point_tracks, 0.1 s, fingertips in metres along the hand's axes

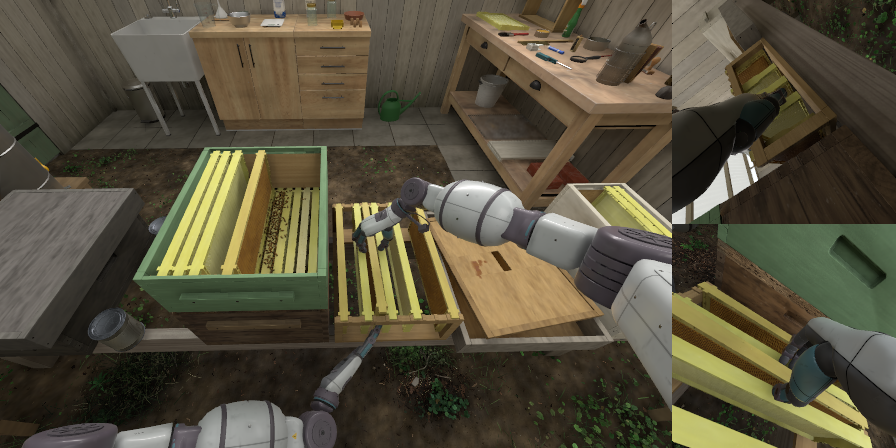R 125 78 913, 0 66 75, -100 1 0, 38, tips 21 29 153, 30 87 155, 6 87 154. L -2 330 813, -28 -70 66, -96 15 -25, 36, tips 72 -128 92, 37 -177 120, 3 -191 123. Base. Head 0 49. Camera 1420, 0 -66 -75
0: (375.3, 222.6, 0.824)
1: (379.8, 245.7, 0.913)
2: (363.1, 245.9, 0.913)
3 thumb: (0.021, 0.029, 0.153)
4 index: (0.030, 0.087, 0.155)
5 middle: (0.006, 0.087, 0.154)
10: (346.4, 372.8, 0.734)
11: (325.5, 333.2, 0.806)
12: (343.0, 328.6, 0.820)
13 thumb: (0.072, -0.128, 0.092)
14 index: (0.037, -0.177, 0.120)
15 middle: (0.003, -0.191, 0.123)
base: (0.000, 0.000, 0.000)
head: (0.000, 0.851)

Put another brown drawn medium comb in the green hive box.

0: (374.9, 225.9, 0.832)
1: (378.3, 248.5, 0.922)
2: (363.9, 248.7, 0.922)
3 thumb: (0.021, 0.035, 0.153)
4 index: (0.030, 0.083, 0.155)
5 middle: (0.006, 0.084, 0.154)
10: (347.9, 368.5, 0.739)
11: (327.5, 330.0, 0.812)
12: (339.9, 325.9, 0.822)
15 middle: (-0.002, -0.181, 0.133)
